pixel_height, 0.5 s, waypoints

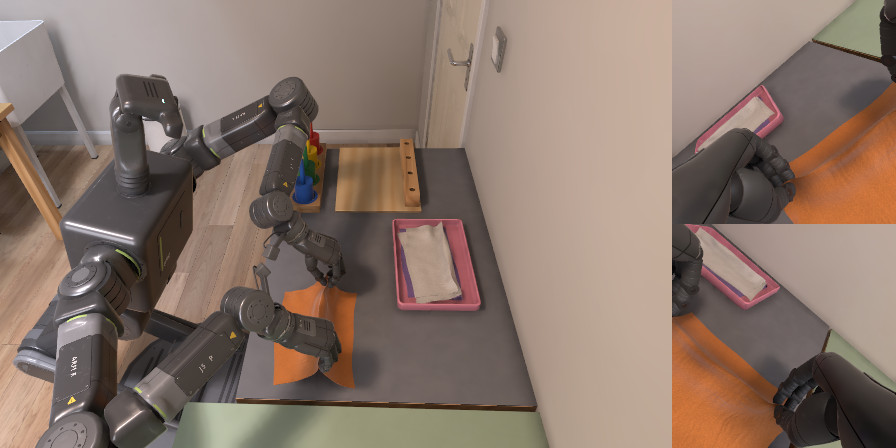R -66 818 527, 1 100 6, 100 -2 9, 0, tips 15 46 121, 21 59 125, 4 57 124, -13 54 122, -27 56 109. L -54 822 718, 2 100 -3, -99 2 12, 0, tips 16 -44 122, 21 -58 125, 3 -57 125, -12 -53 122, -27 -54 109. Base. Camera 891, -2 67 74, 100 4 0

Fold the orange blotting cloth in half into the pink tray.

R316343103499500500500t504521489i498484494m500495497r500500500l500501500 L324270104500500500501t503476487i499517493m501508496r500500500l500500500 B500500500
